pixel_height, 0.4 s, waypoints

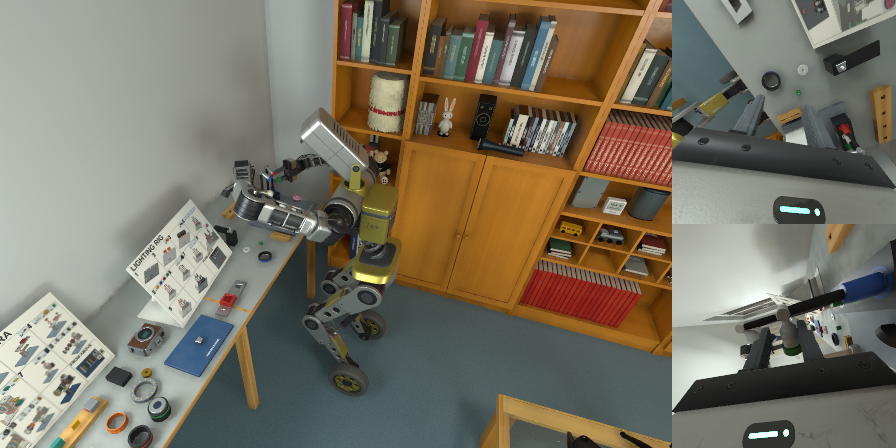R -266 1058 1698, -68 0 -73, 6 100 -6, 36. L -325 984 1297, 0 100 0, -50 0 87, 53. Base. Camera 1227, 2 62 78, 100 -3 0

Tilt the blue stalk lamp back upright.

R273173180463500460499 L247212243 B500500500
